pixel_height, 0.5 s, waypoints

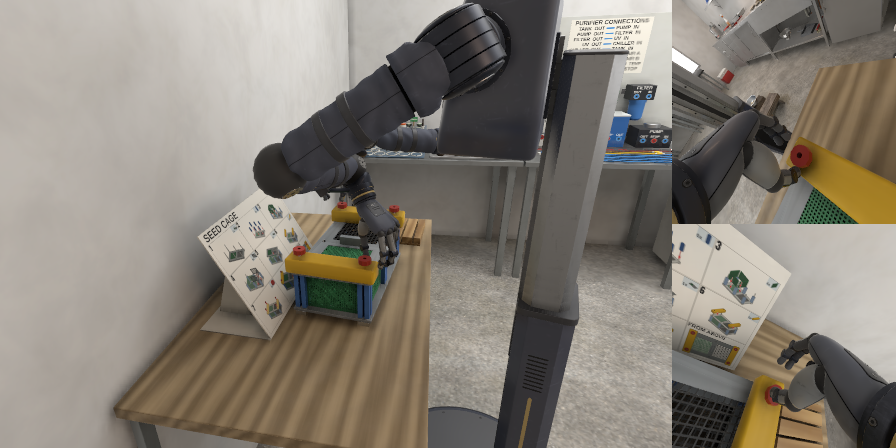R -22 441 1241, -1 100 0, -90 -1 44, 36, tips 15 21 124, 24 73 125, 6 72 125, -10 40 66, -21 39 60. L 78 466 863, 0 100 -1, -60 1 80, 43, tips 17 -15 123, 24 -72 125, 6 -73 125, -10 -40 66, -22 -40 59. Base. Camera 647, -1 40 92, 100 3 0

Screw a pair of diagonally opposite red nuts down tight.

R333196205501419499501t500499500i500500500m500500500r500500500l501500500 L375258181500420500484t499492501i500500500m500500500r500500500l500500500 B500500500
